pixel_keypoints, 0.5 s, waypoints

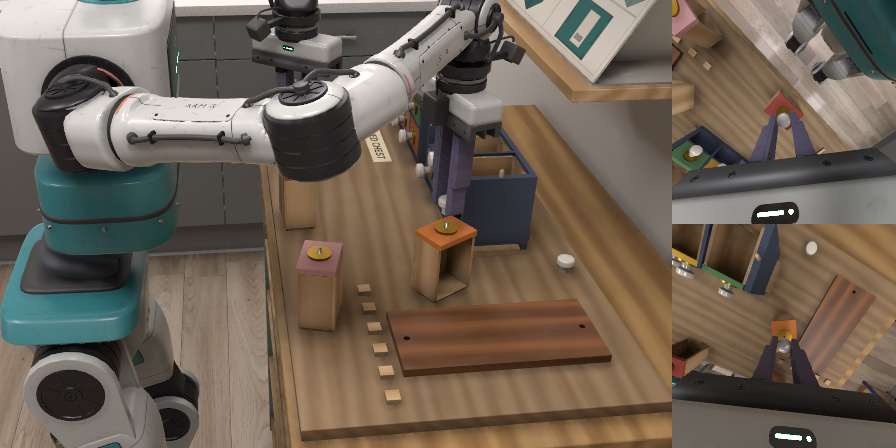R 153 -33 1152, -3 86 51, 42 48 -77, 24. L -60 -134 1316, -2 86 51, -88 -26 40, 24. Base. Camera 724, 2 -86 -51

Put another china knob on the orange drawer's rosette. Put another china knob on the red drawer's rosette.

R619344501607460493615470509 L460262500455370496466374504 B500500500
